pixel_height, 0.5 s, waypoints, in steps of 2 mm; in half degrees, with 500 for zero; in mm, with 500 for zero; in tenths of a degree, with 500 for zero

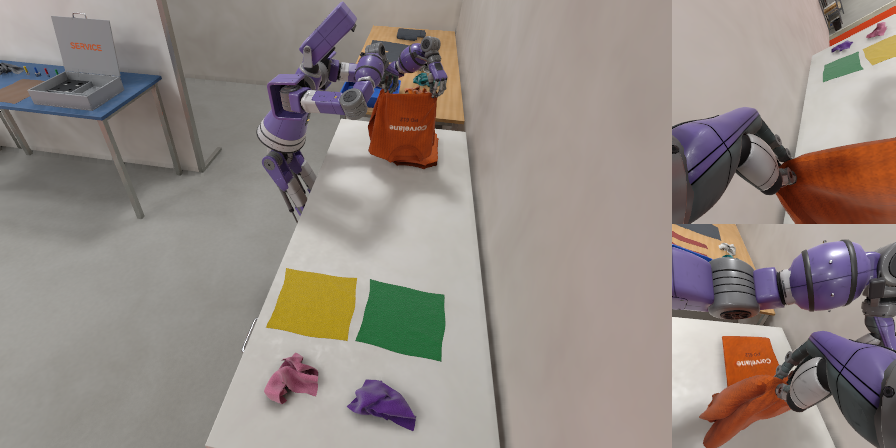R 252 736 1809, 0 100 0, 81 0 58, 0, tips 16 46 121, 26 57 126, 5 58 125, -13 52 122. L 469 738 1771, 3 100 -8, -34 8 94, 2, tips 15 -32 124, 21 -49 125, 2 -47 126, -13 -47 121. Base. Camera 1956, 1 66 75, 100 -2 0

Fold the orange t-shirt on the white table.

R385089610t503525486i494480490m500489495r500500500 L433094609500500500498t505463482i497523488m504511494 B500500500
